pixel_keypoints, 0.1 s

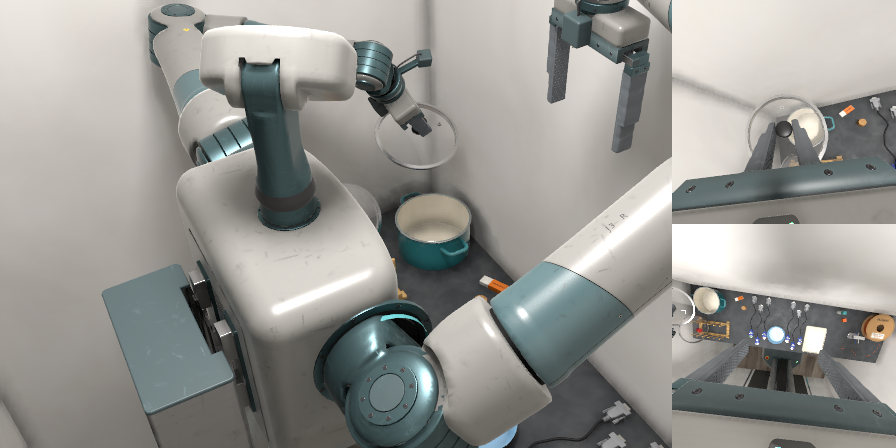R 339 -145 1147, 9 75 65, 42 56 -71, 128. L 165 -201 1689, 42 27 87, 43 78 -46, 29. Camera 1337, -9 -75 -65

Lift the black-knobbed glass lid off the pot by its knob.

R759219500716301500785378500 L554372497573398507569384497
